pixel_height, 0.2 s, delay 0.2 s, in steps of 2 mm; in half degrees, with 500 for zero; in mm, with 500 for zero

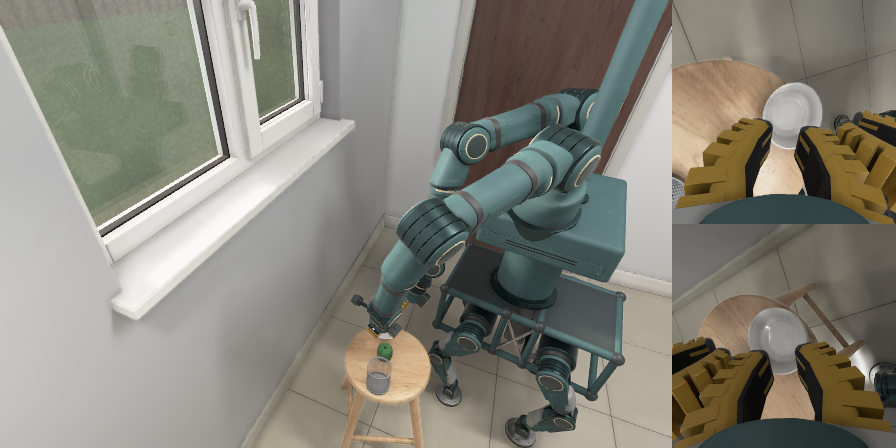R 180 864 761, -46 88 -11, 53 37 76, 22. L 128 864 702, 6 88 47, 71 -37 60, 22. Camera 1336, 0 58 82, 100 0 0

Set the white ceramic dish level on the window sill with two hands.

R391315217500500500498 L376330217500500500498
